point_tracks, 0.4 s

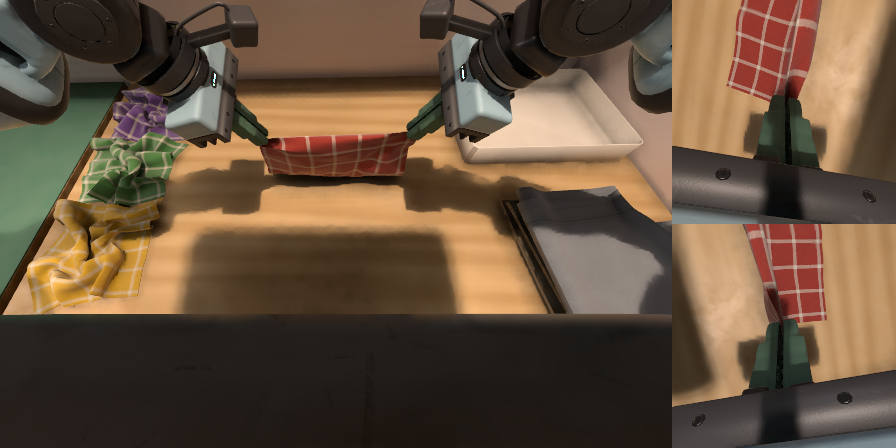R 119 -140 376, -35 17 92, -1 -98 18, 2. L -116 -133 380, 35 19 92, -1 98 -20, 2. Base. Head 0 62. Camera 1218, 0 -47 -88
0: (490.6, 68.7, 0.266)
1: (416.5, 134.8, 0.374)
2: (415.5, 121.0, 0.378)
10: (185.3, 75.5, 0.270)
11: (256.4, 140.3, 0.378)
12: (257.4, 127.0, 0.382)
base: (0.000, 0.000, 0.000)
head: (-0.001, 1.081)

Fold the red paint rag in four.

0: (486.7, 116.2, 0.273)
1: (415.9, 171.3, 0.379)
2: (414.8, 158.2, 0.384)
10: (188.2, 122.5, 0.276)
11: (256.7, 176.5, 0.382)
12: (257.9, 163.8, 0.387)
